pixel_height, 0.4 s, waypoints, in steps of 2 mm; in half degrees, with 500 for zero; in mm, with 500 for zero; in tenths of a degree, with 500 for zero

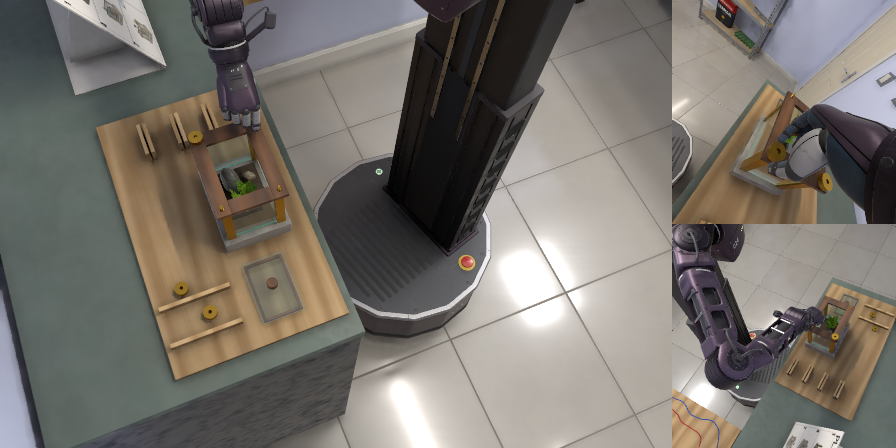R -122 1025 669, 0 100 0, 26 0 -97, 18, tips 10 17 105, 15 59 106, 6 37 60, -8 35 54, -18 33 49. Base. Camera 2066, 2 91 42, 100 -2 0

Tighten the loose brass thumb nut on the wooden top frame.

R250117520500500500485t490512499i510489499m500500499r500500500l500500500 B500500500
